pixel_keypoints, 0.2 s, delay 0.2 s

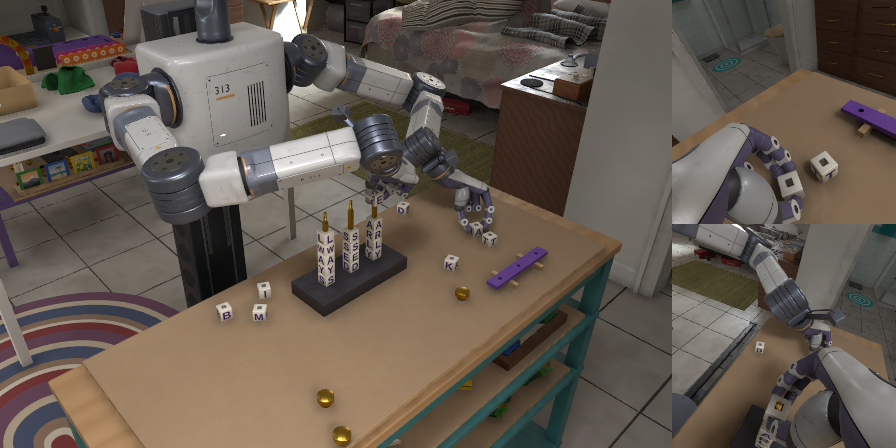R 79 -58 1163, -27 62 73, 72 -38 58, 19, tips 15 29 124, 24 64 125, 7 63 125, -10 42 56, -22 41 51. L 317 2 1358, 15 97 17, -94 20 -28, 25, tips 15 -26 124, 24 -65 126, 6 -68 125, -10 -40 66, -22 -40 59. Base. Camera 1564, -1 -85 -53

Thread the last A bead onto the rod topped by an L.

R559413516535479518543472511t500505499i500498499m500497499r500499500l501499501 L632422500632502502643498498t500500500i499502499m500507500r500500500l500500500 B500500500
